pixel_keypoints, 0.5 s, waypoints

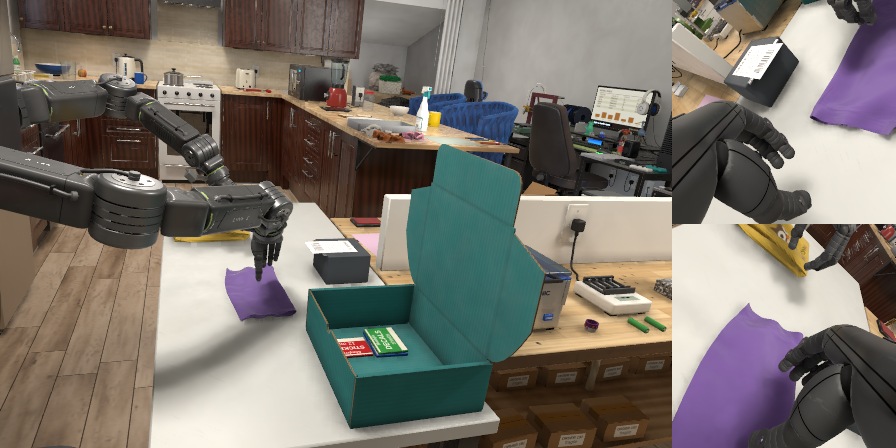R -167 97 1099, -10 94 32, -12 -33 94, 57, tips 13 5 105, 18 75 106, 3 74 105, -11 76 102, -23 76 91. L -259 2 1294, -9 95 31, -98 -13 11, 30, tips 12 -18 104, 18 -61 106, 3 -60 106, -11 -61 102, -23 -63 92. Base. Camera 1302, 9 -95 -31

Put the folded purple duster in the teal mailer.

R422511536422598536416573535t500498500i500501500m500501500r500500500l500501500 L400432500388498501409502500t500500500i500500500m500500500r500500500l500501500 B500500500
